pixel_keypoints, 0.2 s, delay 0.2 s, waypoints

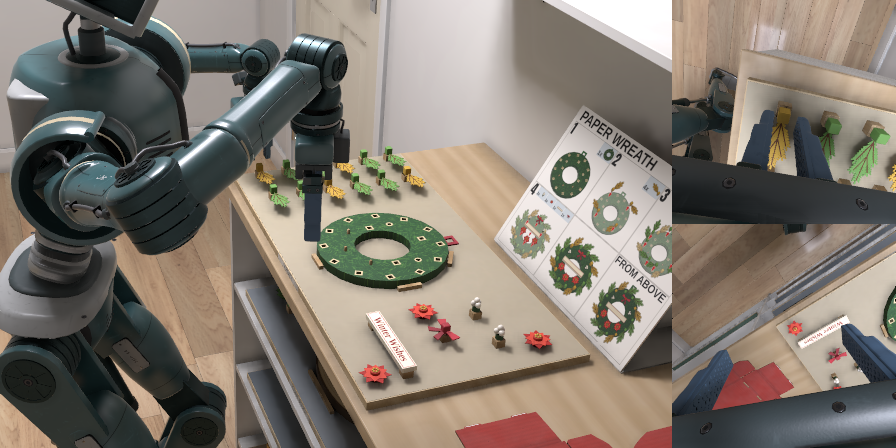R -30 -20 1297, -3 87 50, 0 -50 87, 110. L -158 -147 1989, -6 84 54, 94 -14 32, 22. Base. Camera 1778, 3 -87 -50

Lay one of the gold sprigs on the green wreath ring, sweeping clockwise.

R478355501 L425329505431406504415408505 B499500500
